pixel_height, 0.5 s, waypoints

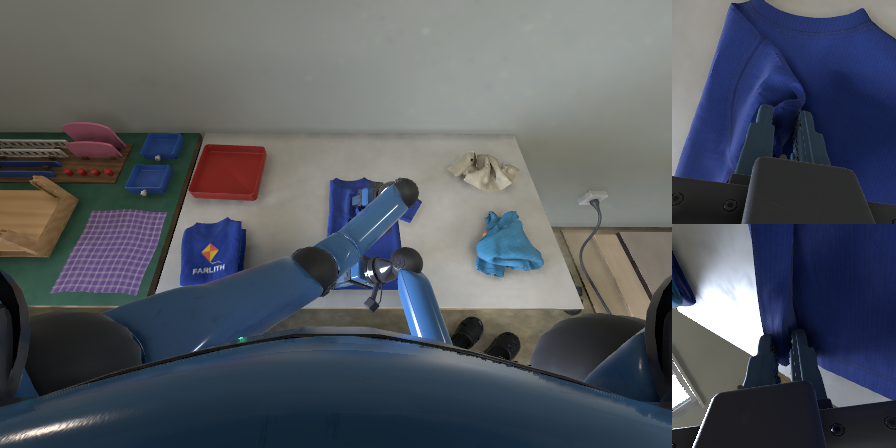R -2 760 220, -74 67 0, 67 74 -1, 15. L 76 758 485, -42 81 41, 91 39 16, 20. Base. Camera 784, 0 88 47, 100 0 0

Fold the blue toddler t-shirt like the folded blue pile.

R340280029500500500501 L362201031500500500501 B500500500
